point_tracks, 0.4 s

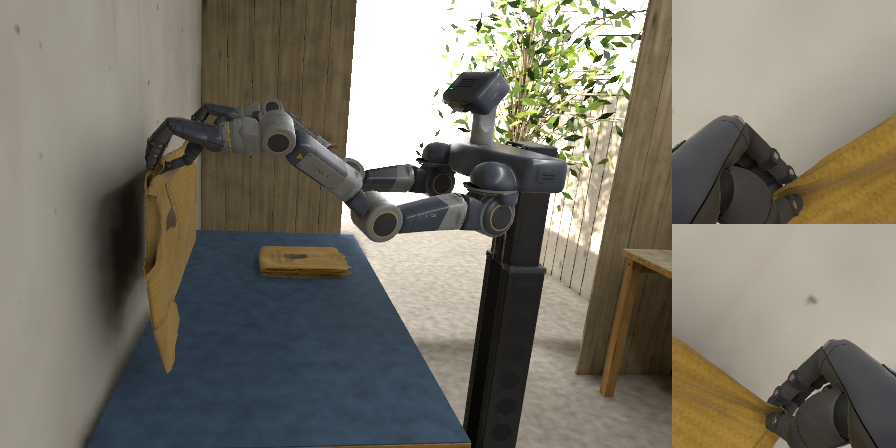R -416 -272 1596, -73 67 9, -67 -69 -28, 0, tips 16 36 125, 22 51 126, 5 52 126, -12 47 122, -28 49 110. L -339 -114 1004, -74 67 8, 66 70 27, 0, tips 15 -31 123, 21 -47 124, 3 -45 125, -12 -47 122, -27 -49 109. Base. Camera 1494, 7 -97 -25
0: (223.6, 103.3, 1.586)
1: (197.0, 133.8, 1.599)
2: (192.0, 128.9, 1.593)
3: (0.016, 0.036, 0.125)
4: (0.022, 0.051, 0.126)
5: (0.005, 0.052, 0.126)
6: (-0.012, 0.047, 0.122)
7: (-0.028, 0.049, 0.110)
10: (199.4, 117.7, 0.995)
11: (157.2, 165.7, 1.007)
12: (149.1, 157.9, 1.001)
13: (0.015, -0.031, 0.123)
14: (0.021, -0.047, 0.124)
15: (0.003, -0.045, 0.125)
16: (-0.012, -0.047, 0.122)
17: (-0.027, -0.049, 0.109)
base: (0.000, 0.000, 0.000)

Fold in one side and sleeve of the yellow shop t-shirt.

0: (222.5, 101.7, 1.583)
1: (195.5, 132.0, 1.595)
2: (190.6, 126.9, 1.590)
3: (0.020, 0.073, 0.106)
4: (0.018, 0.029, 0.115)
5: (0.005, 0.040, 0.120)
7: (-0.027, 0.049, 0.109)
10: (198.2, 115.9, 0.992)
11: (154.9, 163.2, 1.004)
12: (147.0, 155.2, 0.998)
13: (0.019, -0.063, 0.109)
14: (0.018, -0.029, 0.115)
15: (0.005, -0.037, 0.120)
